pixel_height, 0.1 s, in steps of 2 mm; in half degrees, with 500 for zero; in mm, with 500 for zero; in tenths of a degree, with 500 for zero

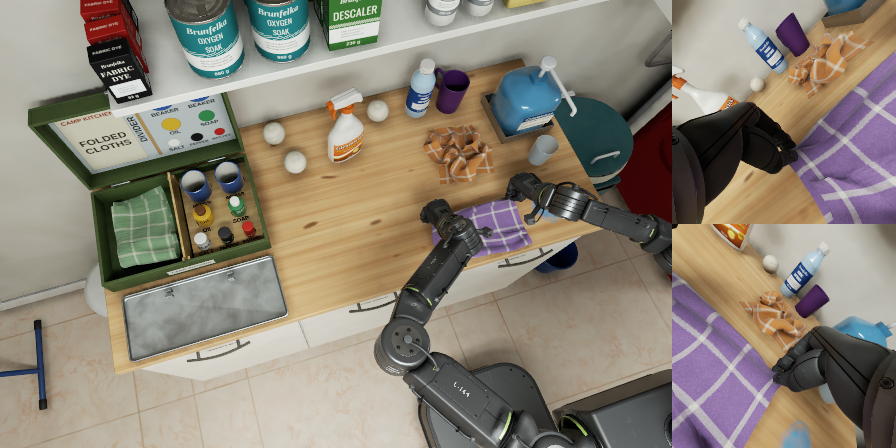R 478 1119 526, -4 99 9, -42 -10 90, 0, tips 11 32 105, 18 40 105, 2 41 105, -11 38 102, -24 40 92. L 273 1120 458, -3 99 10, 25 10 -96, 0, tips 13 -28 104, 18 -40 105, 7 -40 106, -10 -39 103, -23 -39 91. Base. Camera 2077, 1 93 37, 100 -1 0

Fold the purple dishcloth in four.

R510194480501500500501t505528487i498484493m503493496r500501500l500500500 L435217480501500500500t503474489i498515492m497508496r500500500l500499500 B500500500
